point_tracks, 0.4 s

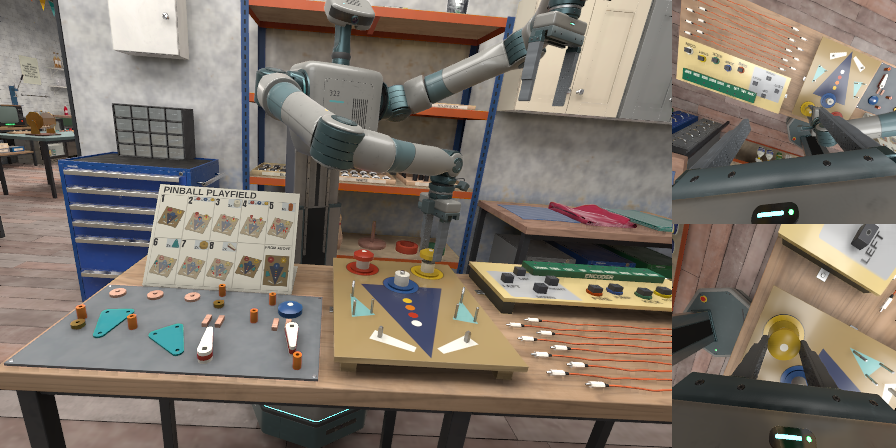R 274 83 968, -7 95 30, 32 31 -90, 57. L 488 -296 787, -7 95 30, -87 9 -48, 128. Base. Camera 452, 7 -95 -30
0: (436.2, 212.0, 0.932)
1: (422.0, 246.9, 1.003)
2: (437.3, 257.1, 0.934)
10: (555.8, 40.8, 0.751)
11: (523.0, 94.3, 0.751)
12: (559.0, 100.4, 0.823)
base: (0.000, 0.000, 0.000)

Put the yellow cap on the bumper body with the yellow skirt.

0: (435.1, 215.5, 0.936)
1: (422.0, 250.6, 1.002)
2: (435.2, 259.6, 0.942)
10: (555.8, 40.7, 0.750)
11: (523.0, 94.3, 0.751)
12: (559.0, 100.4, 0.822)
